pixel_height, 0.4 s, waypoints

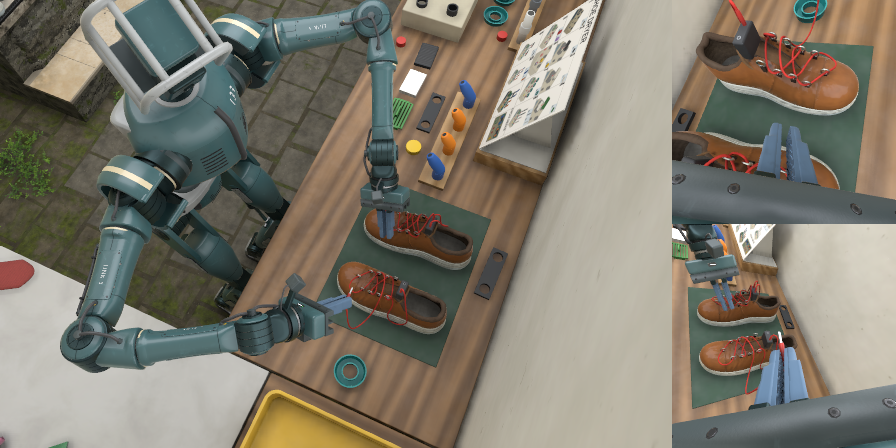R -8 1072 332, 74 52 43, 67 -55 -49, 4. L 98 1268 571, 6 78 -62, -88 33 33, 8. Base. Camera 1392, -2 90 43, 100 2 0

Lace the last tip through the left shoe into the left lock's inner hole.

R347311217504498508497 L386232124500500500501 B500500500
